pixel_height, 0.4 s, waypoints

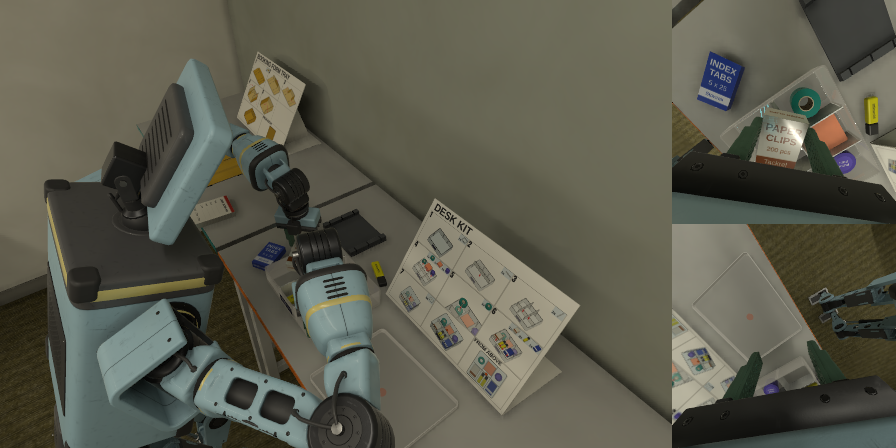R -66 777 604, -1 100 0, -98 -1 -20, 63. L -144 893 982, 4 99 9, 96 -1 -26, 58. Base. Camera 1012, -4 65 76, 100 6 0

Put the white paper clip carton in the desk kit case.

R326326235 L299245118501535500490
